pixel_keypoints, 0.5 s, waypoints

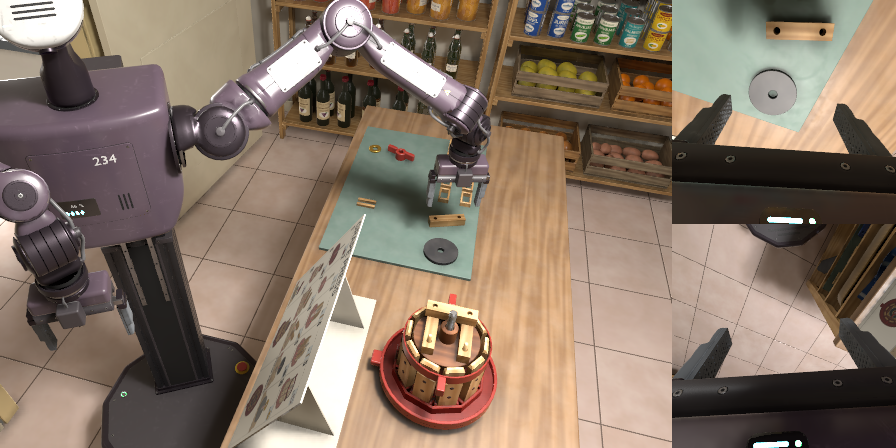R -401 180 895, -2 72 70, 96 -17 20, 110. L 279 -56 1295, -2 72 69, 100 -1 4, 104. Base. Camera 1856, 2 -72 -70

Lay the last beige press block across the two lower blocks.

R233592500 L622403566637458564589462560 B500500500
